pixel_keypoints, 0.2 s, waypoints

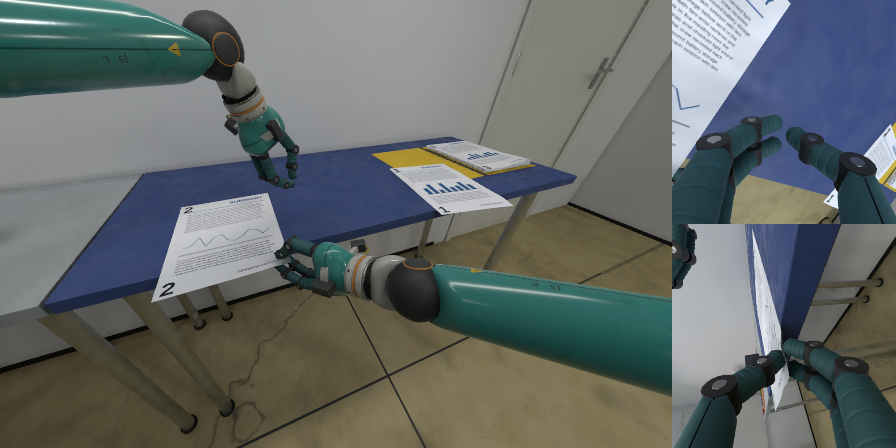R -94 62 404, -82 -7 57, 23 86 45, 0, tips 0 -6 146, 12 8 147, -12 8 147. L -101 -100 478, 24 54 81, 48 -79 38, 3, tips 0 11 145, 12 -10 147, -12 -10 147. Base. Head 0 35. Camera 1036, 0 -82 -57

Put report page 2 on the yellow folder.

R513584384449552403453566405t500504499i500495500m500494500 L423354499456421502448436497t500500500i500500500m500500500 B500500500
